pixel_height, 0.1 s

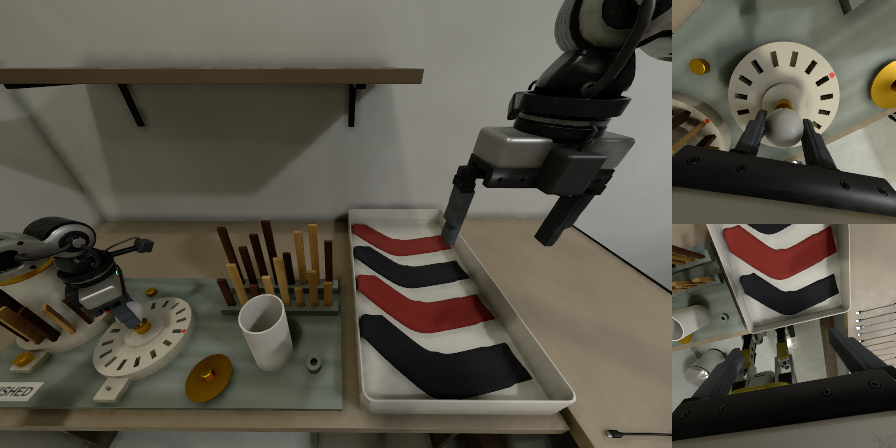R 203 171 221, 0 100 0, 100 0 -2, 110. L -442 435 282, 0 100 0, 68 0 -73, 44. Base. Camera 547, 0 58 82, 100 0 0

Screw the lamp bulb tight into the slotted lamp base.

L129312112500551501498 B500500500
